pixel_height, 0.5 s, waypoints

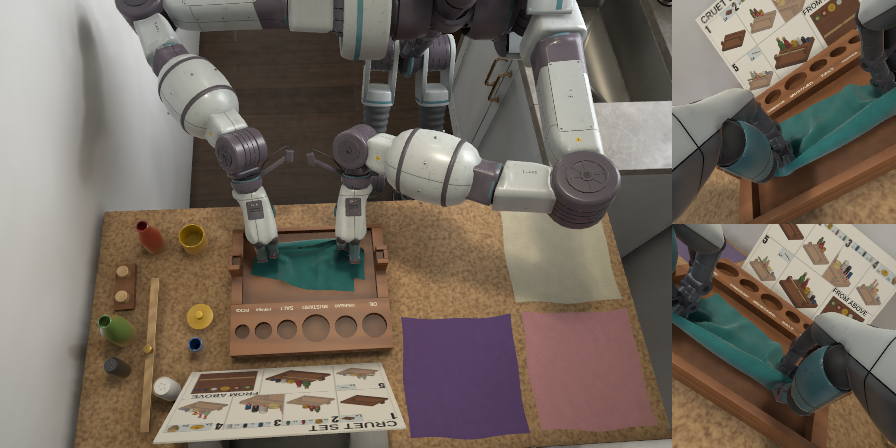R -121 1163 458, 3 99 -10, 16 -10 -98, 0, tips 23 50 151, 30 74 153, 6 65 154. L 61 1162 465, 1 99 -10, -5 10 99, 0, tips 16 -68 145, 30 -54 150, 6 -80 152. Base. Camera 1214, 3 91 41, 100 -3 0

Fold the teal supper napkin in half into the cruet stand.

R268245051500500500550t499473502i500519502m499528501 L345243052500500500548t506546508i499461504m500487502 B500500500
